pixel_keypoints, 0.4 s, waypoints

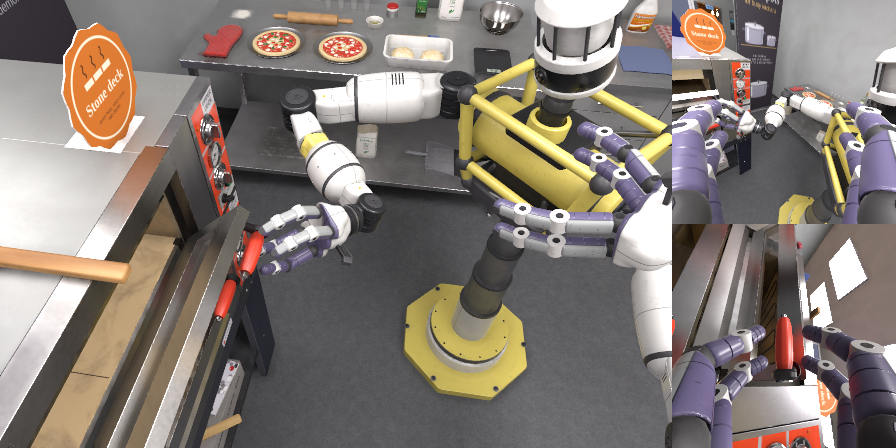R -158 59 1085, -73 27 -63, 44 -52 -73, 60, tips 30 -43 234, 29 43 235, -29 43 234, -29 -42 234. L 372 -76 817, -62 -45 64, 74 -60 30, 202, tips 30 117 235, 29 -117 234, -29 -117 234, -29 117 234. Camera 2109, 0 -64 -77

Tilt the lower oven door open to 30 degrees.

R490514554449554573454525568t500496501i500504500m500504501r500494501 L779479500747382500670490500
